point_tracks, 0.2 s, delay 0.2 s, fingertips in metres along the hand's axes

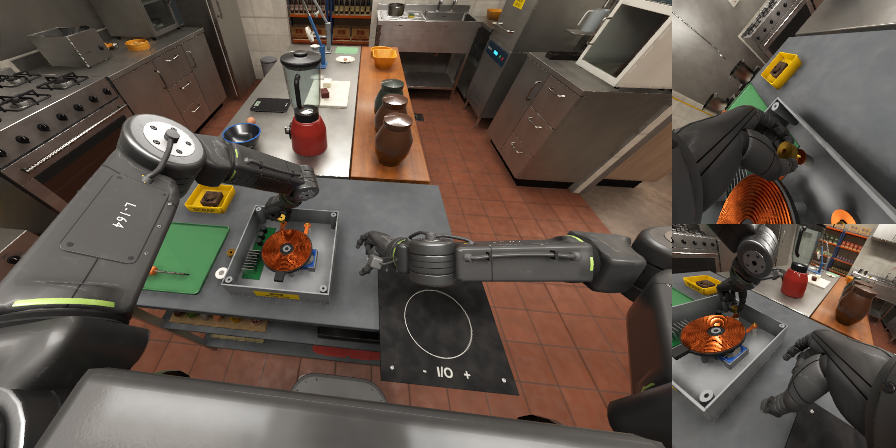R 59 81 535, -43 57 69, -6 -79 61, 40, tips 12 3 105, 13 75 105, 5 36 62, -8 34 55, -17 33 50. L -173 -20 718, 0 62 78, 97 18 -14, 16, tips 11 -25 104, 20 -53 105, 4 -55 105, -9 -36 47, -18 -35 43. Base. Head 6 51. Camera 623, 0 -62 -78
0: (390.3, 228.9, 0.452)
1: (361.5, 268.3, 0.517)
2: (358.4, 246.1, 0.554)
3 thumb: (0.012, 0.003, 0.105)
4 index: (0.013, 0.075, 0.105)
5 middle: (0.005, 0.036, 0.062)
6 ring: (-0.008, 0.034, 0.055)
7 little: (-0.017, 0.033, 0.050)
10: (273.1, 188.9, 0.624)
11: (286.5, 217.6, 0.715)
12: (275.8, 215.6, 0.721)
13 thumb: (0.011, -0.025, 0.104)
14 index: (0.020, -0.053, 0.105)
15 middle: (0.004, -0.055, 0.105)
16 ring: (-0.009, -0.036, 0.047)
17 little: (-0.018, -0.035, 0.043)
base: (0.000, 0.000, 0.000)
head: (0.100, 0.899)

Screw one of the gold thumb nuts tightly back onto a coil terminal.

0: (390.2, 228.9, 0.452)
1: (361.5, 268.2, 0.517)
2: (358.3, 246.2, 0.554)
3 thumb: (0.012, 0.004, 0.104)
5 middle: (0.006, 0.036, 0.062)
10: (273.7, 191.3, 0.631)
11: (284.7, 219.1, 0.724)
12: (278.4, 217.9, 0.727)
13 thumb: (0.014, -0.045, 0.097)
14 index: (0.018, -0.044, 0.102)
15 middle: (0.005, -0.044, 0.100)
